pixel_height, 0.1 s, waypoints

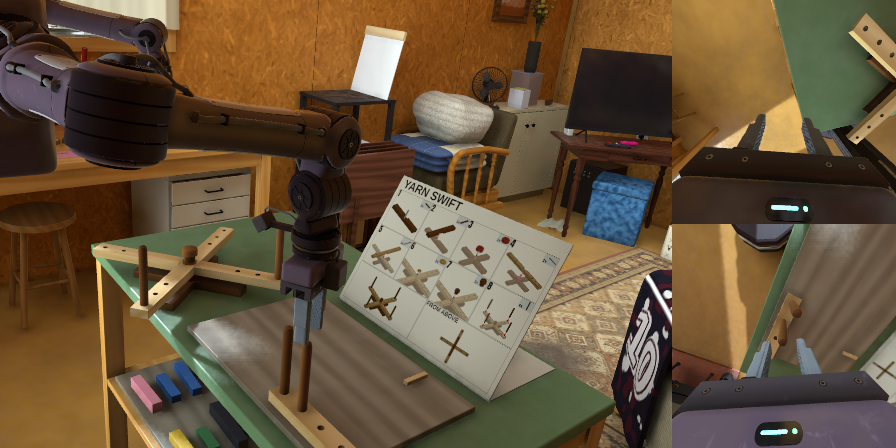R 1 473 798, 0 100 0, 39 0 92, 36. L -423 441 1541, 0 100 0, 28 0 -96, 52. Base. Camera 647, 3 36 93, 100 -9 0

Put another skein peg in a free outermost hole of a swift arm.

R305358122500500499500 L152151206499500500500 B500500500
